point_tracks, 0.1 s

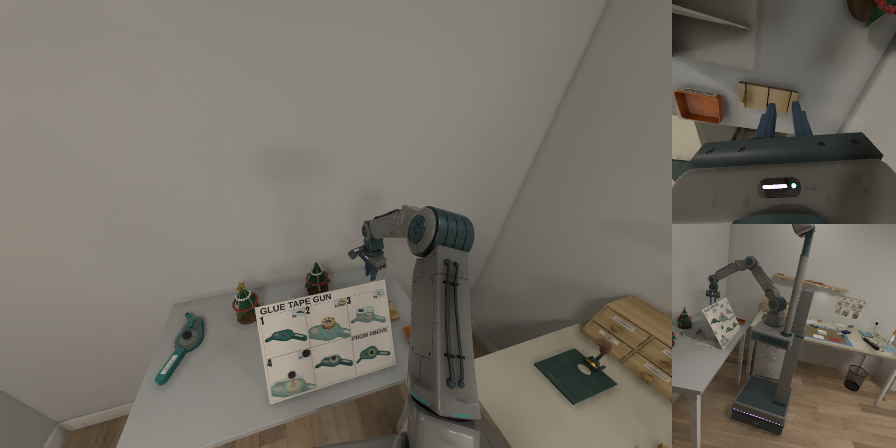R 139 206 903, 3 83 55, -52 -46 72, 22. Base. Camera 824, 0 -85 -53
0: (371.3, 251.3, 0.837)
1: (372.9, 277.4, 0.887)
2: (366.3, 270.9, 0.918)
base: (0.000, 0.000, 0.000)

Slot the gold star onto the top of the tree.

0: (384.4, 260.2, 0.834)
1: (382.5, 287.0, 0.879)
2: (376.5, 279.7, 0.911)
